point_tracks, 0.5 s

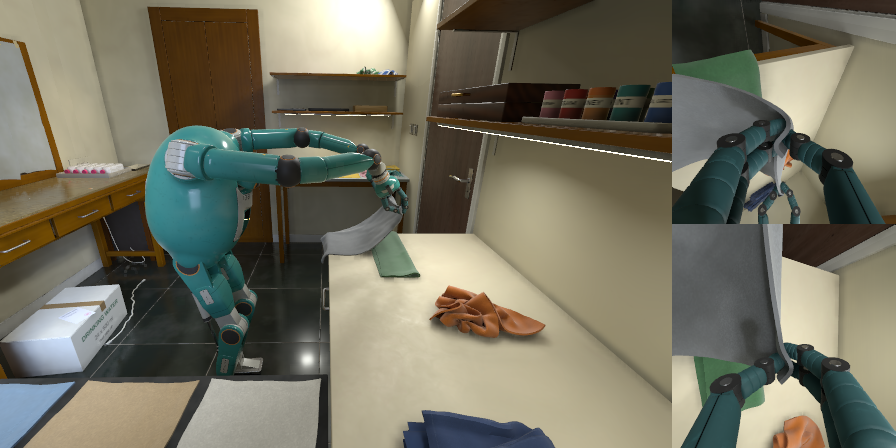R 243 -54 1147, 53 70 47, 84 -52 -16, 0, tips 0 -7 145, 12 4 147, -12 6 148. L 236 -133 1364, 50 85 -16, 84 -52 -17, 0, tips 0 4 145, 12 -5 147, -12 -1 145. Base. Camera 1347, 1 -93 -36
0: (385.0, 184.3, 1.090)
1: (397.1, 210.0, 1.149)
2: (401.7, 207.2, 1.145)
3: (0.000, -0.007, 0.145)
4: (0.012, 0.004, 0.147)
5: (-0.012, 0.006, 0.148)
10: (373.7, 171.2, 1.383)
11: (389.5, 192.1, 1.362)
12: (385.6, 194.5, 1.366)
13: (0.000, 0.004, 0.145)
14: (0.012, -0.005, 0.147)
15: (-0.012, -0.001, 0.145)
base: (0.000, 0.000, 0.000)

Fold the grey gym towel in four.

0: (387.5, 185.0, 1.089)
1: (400.6, 210.2, 1.147)
2: (405.2, 207.3, 1.143)
3: (0.000, 0.021, 0.128)
4: (0.012, -0.020, 0.133)
5: (-0.012, -0.020, 0.133)
10: (375.9, 171.3, 1.386)
11: (392.2, 191.8, 1.366)
12: (388.4, 194.3, 1.369)
13: (0.000, -0.024, 0.127)
14: (0.012, 0.020, 0.133)
15: (-0.012, 0.017, 0.134)
